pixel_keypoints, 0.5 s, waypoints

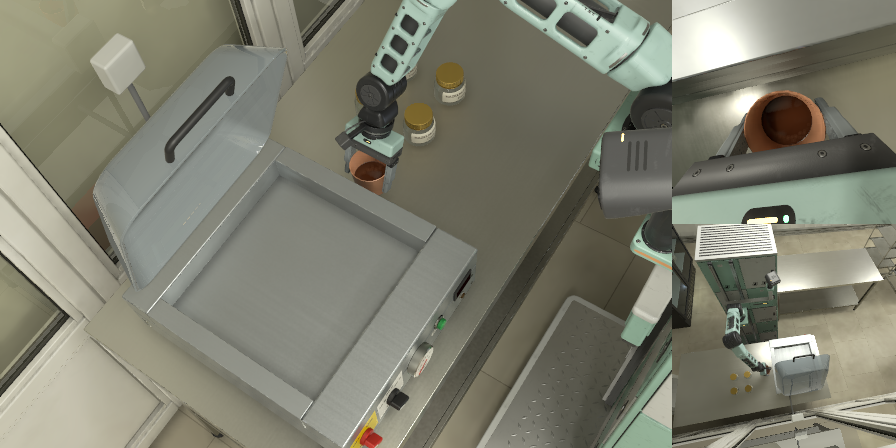R 66 -99 1633, -9 71 70, -81 -46 36, 83. Camera 1469, -12 -48 -87

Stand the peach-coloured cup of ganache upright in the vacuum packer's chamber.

R540320458551408460513377460
